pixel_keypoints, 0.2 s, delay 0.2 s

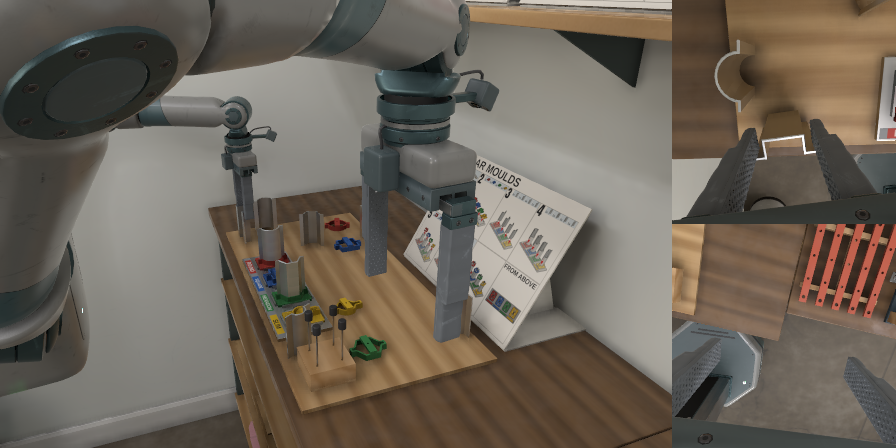R 75 71 567, 2 91 40, 42 36 -83, 128. L -240 -36 1439, 2 91 41, 44 36 -82, 54. Base. Camera 638, -2 -91 -41

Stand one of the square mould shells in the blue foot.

R575438500537556500612655500 L405414500412483507406473494 B500500500
